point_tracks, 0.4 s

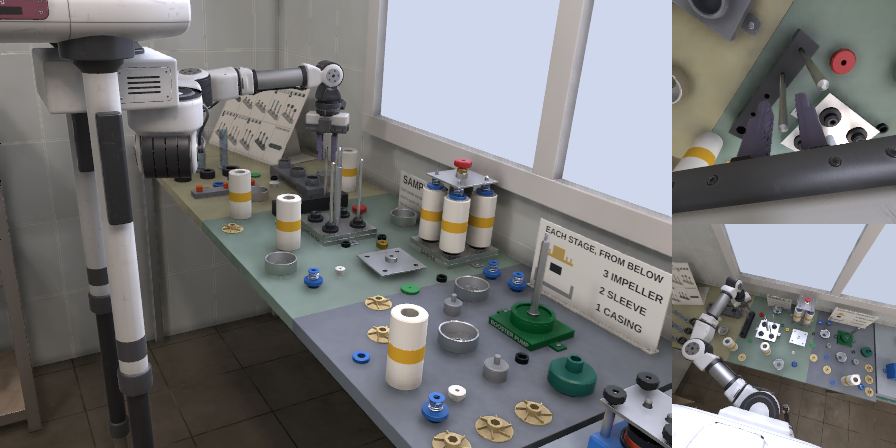R -25 -184 1670, -3 93 37, 98 9 -17, 24. Base. Camera 588, 4 -93 -36
0: (326.8, 112.5, 1.626)
1: (318.0, 155.3, 1.674)
2: (333.8, 156.6, 1.666)
base: (0.000, 0.000, 0.000)

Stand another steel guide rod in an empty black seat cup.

0: (326.7, 112.4, 1.626)
1: (320.6, 155.5, 1.672)
2: (331.0, 156.3, 1.668)
